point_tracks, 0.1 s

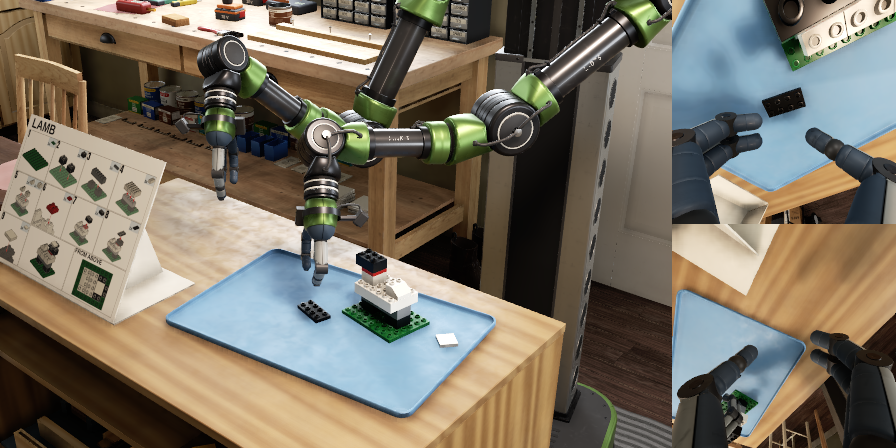R -214 -77 1667, 1 90 43, 5 -43 90, 58, tips 0 -38 145, 12 37 146, -12 37 146. L -38 94 1536, -9 91 40, 14 41 -90, 42, tips 0 30 130, 12 -29 131, -12 -29 131. Base. Camera 827, -1 -90 -43
0: (219.2, 123.1, 1.616)
1: (220.1, 190.8, 1.632)
2: (226.7, 174.9, 1.703)
3: (0.000, -0.038, 0.145)
4: (0.012, 0.037, 0.146)
5: (-0.012, 0.037, 0.146)
10: (319.3, 214.1, 1.488)
11: (315.5, 284.6, 1.508)
12: (311.5, 268.3, 1.564)
13: (0.000, 0.030, 0.130)
14: (0.012, -0.029, 0.131)
15: (-0.012, -0.029, 0.131)
base: (0.000, 0.000, 0.000)

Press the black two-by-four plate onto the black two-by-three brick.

0: (219.3, 123.0, 1.616)
1: (220.1, 190.8, 1.632)
2: (226.8, 174.9, 1.703)
5: (-0.012, 0.037, 0.147)
10: (317.6, 222.5, 1.495)
11: (307.3, 291.7, 1.517)
12: (320.8, 277.4, 1.570)
14: (0.012, -0.029, 0.130)
